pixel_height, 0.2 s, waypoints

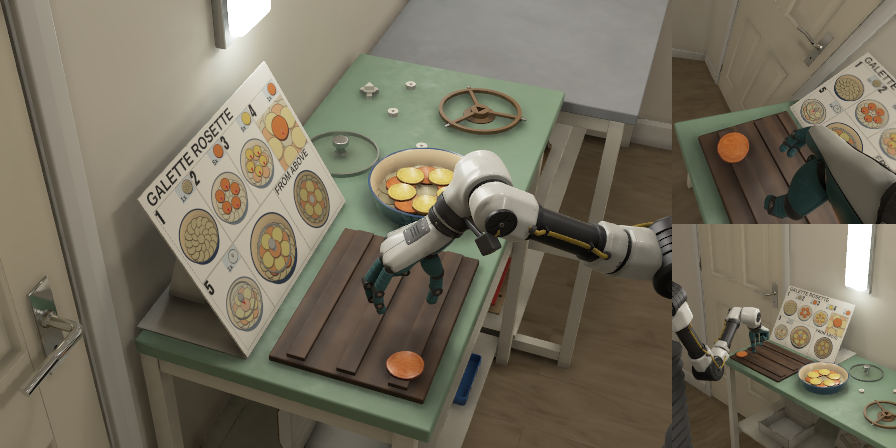R 104 953 1009, 0 100 0, -99 0 -16, 63, tips 15 8 124, 24 86 125, 7 86 125, -10 40 66, -21 39 60. Base. Camera 1033, 0 63 78, 100 0 0

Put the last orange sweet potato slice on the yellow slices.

R405323077500497500501t500500500i500500500m500500500r500500499l500500500 B500500500
